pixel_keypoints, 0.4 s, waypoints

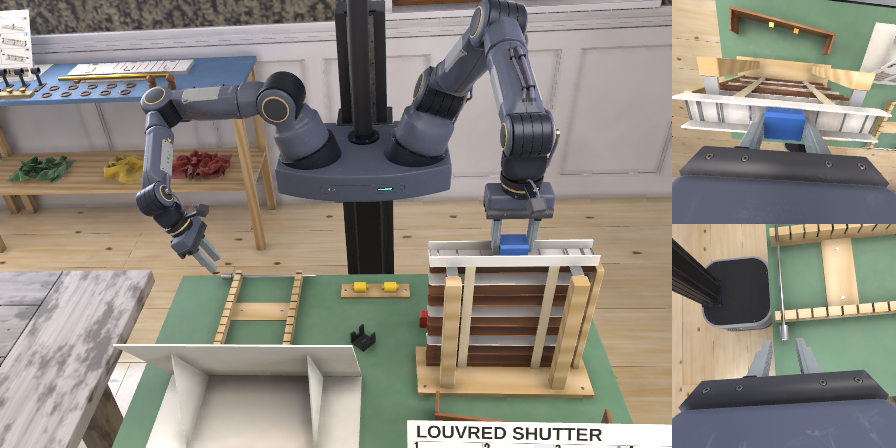R -316 98 1522, 53 70 48, -6 59 -80, 34. L 322 37 1078, 7 80 59, -100 2 9, 50. Base. Camera 1019, -7 -80 -59

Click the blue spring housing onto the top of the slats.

R347506500 L681454506657535505690534506 B500500500
